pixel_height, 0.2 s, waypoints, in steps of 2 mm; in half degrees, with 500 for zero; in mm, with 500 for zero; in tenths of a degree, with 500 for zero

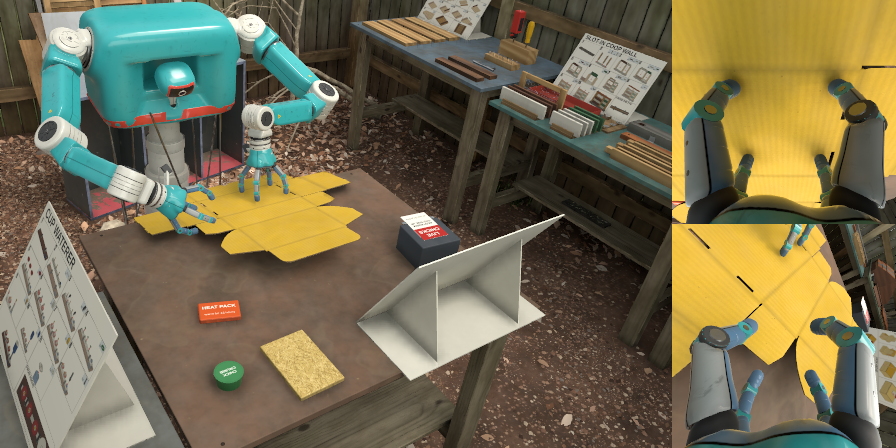R -253 855 1290, 69 58 43, 62 -17 -76, 77, tips 0 -45 123, 45 0 123, 0 45 123, -45 0 123. L -123 927 1551, 12 97 -19, 19 16 97, 117, tips 0 66 123, 65 0 123, 0 -65 123, -65 0 123. Base. Camera 1706, 5 55 83, 100 -9 0

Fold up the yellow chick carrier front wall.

R205220415500500500501t500500500i500500500m500500500r500500500 L263191385498500499498t500498500i500500500m500500500r501500500 B500500500
